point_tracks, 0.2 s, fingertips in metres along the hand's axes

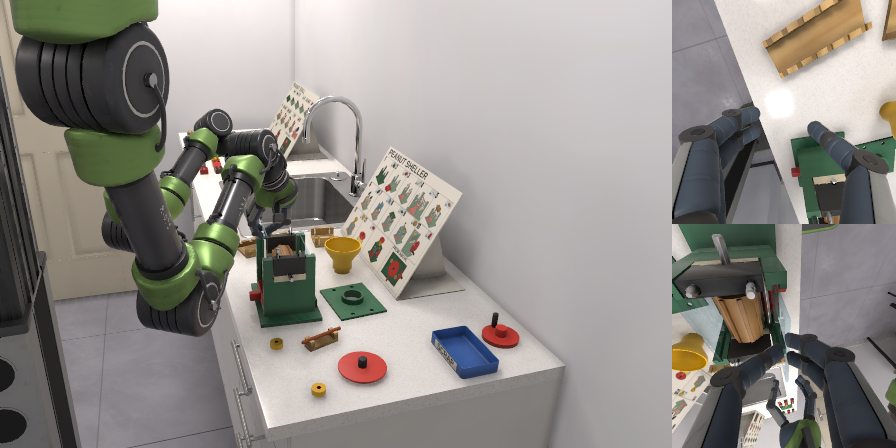R -159 14 1259, -30 68 67, -93 -5 -37, 0, tips 0 -7 144, 12 7 146, -12 8 146. L -235 -28 1469, -3 92 39, 100 3 -1, 52, tips 0 35 145, 12 -34 147, -12 -34 147. Base. Camera 709, 3 -92 -39
0: (275.8, 190.2, 1.179)
1: (267.8, 229.4, 1.262)
2: (259.0, 228.9, 1.255)
3 thumb: (0.000, -0.007, 0.144)
4 index: (0.012, 0.007, 0.146)
5 middle: (-0.012, 0.008, 0.146)
10: (242.7, 167.9, 1.422)
11: (258.3, 212.6, 1.468)
12: (230.7, 211.7, 1.469)
13 thumb: (0.000, 0.035, 0.145)
14 index: (0.012, -0.034, 0.147)
15 middle: (-0.012, -0.034, 0.147)
base: (0.000, 0.000, 0.000)

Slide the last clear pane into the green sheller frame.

0: (275.7, 205.8, 1.192)
1: (267.8, 243.5, 1.276)
2: (259.1, 243.2, 1.268)
3 thumb: (0.000, 0.019, 0.130)
4 index: (0.012, -0.022, 0.127)
5 middle: (-0.012, -0.022, 0.127)
10: (242.7, 167.9, 1.422)
11: (258.3, 212.6, 1.468)
12: (230.8, 211.8, 1.469)
13 thumb: (0.000, 0.034, 0.145)
14 index: (0.012, -0.035, 0.147)
15 middle: (-0.012, -0.035, 0.147)
